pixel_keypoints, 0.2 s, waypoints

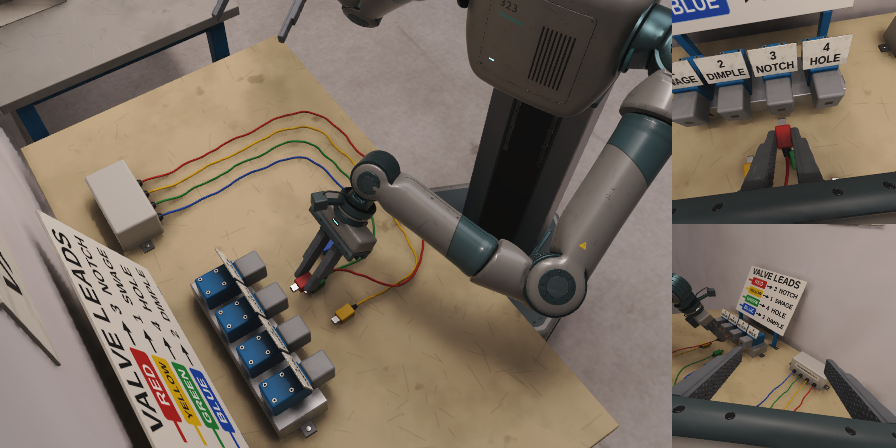R -168 -389 1347, -36 90 -24, -93 -34 14, 128. L -54 102 1294, -47 71 53, -55 -70 46, 23. Camera 2044, -1 -54 -84

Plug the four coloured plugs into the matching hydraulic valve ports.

R437134500448218500379184500 L496516498463576494468588502
